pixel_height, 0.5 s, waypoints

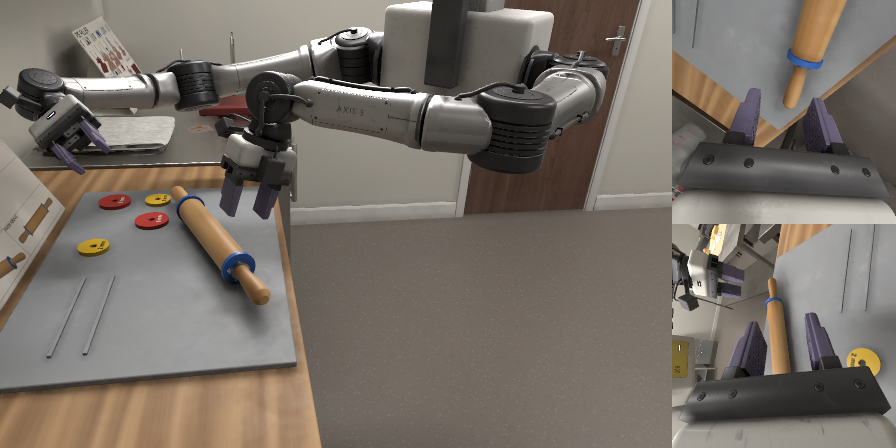R -406 316 845, 67 38 -64, -71 59 -39, 44. L -128 358 748, -29 95 -14, 78 32 53, 48. Base. Camera 517, 2 46 89, 100 -3 0

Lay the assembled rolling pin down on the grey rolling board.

done
